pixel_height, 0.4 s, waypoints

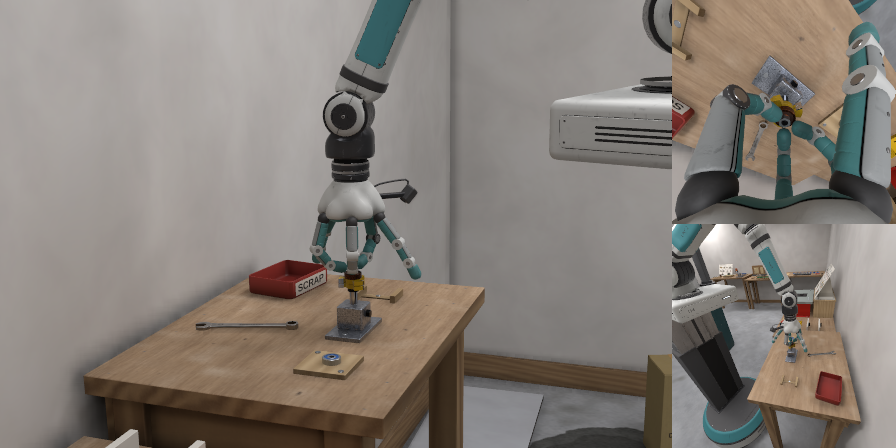R 17 397 1406, 0 100 0, -59 0 -80, 19, tips 0 -17 133, 98 -32 141, 10 14 132, -10 14 132, -95 -31 142. Base. Camera 498, -1 22 98, 100 2 0

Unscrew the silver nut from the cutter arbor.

R352270101500597500499t500500500i515495489m500500500r500501500l485496490 B500500500
